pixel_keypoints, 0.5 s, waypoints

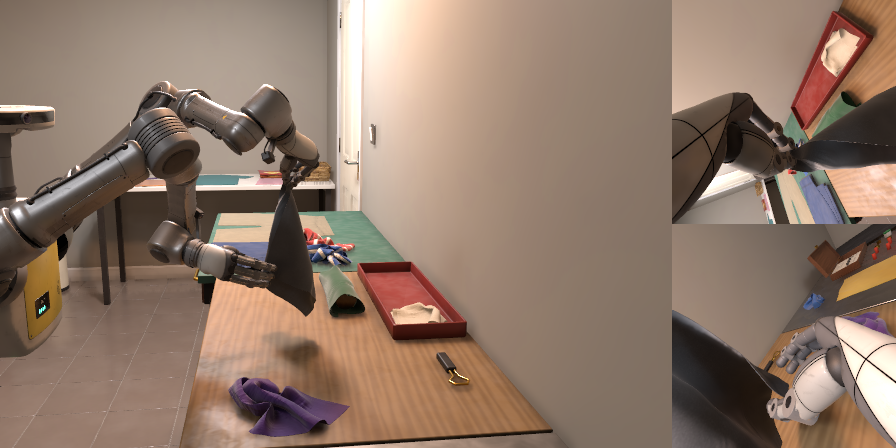R -158 98 1382, 89 23 40, 36 20 -91, 43, tips 14 21 134, 25 80 135, 7 81 135, -12 81 131. L -106 -100 1397, -36 51 78, -92 -6 -39, 0, tips 18 -47 134, 28 -53 136, 8 -52 135, -11 -52 132. Base. Camera 571, 1 -98 -21

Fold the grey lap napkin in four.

R381549490430562484435570498t502510500i500489500m500488500r500489500 L470385500449432500457434500t504470484i492518491m497510495r500500500 B500500500
